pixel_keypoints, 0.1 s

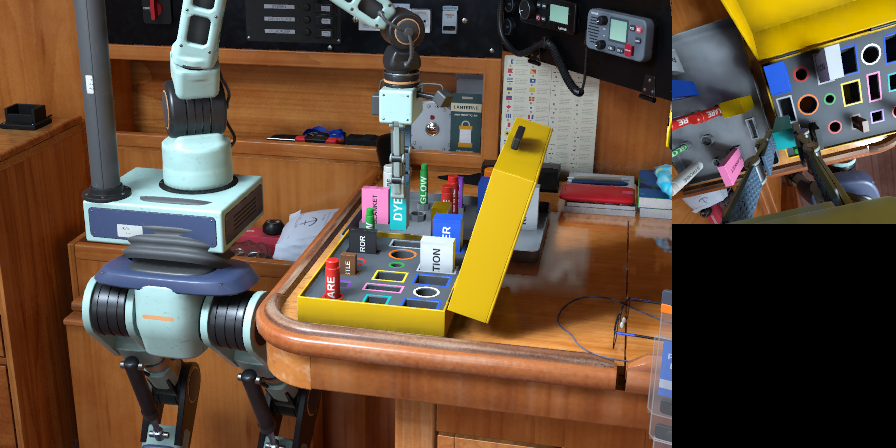R 117 -73 1875, 1 94 34, -26 33 -91, 29. Base. Camera 720, -1 -94 -34

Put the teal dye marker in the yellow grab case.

R560349473562442472556453474
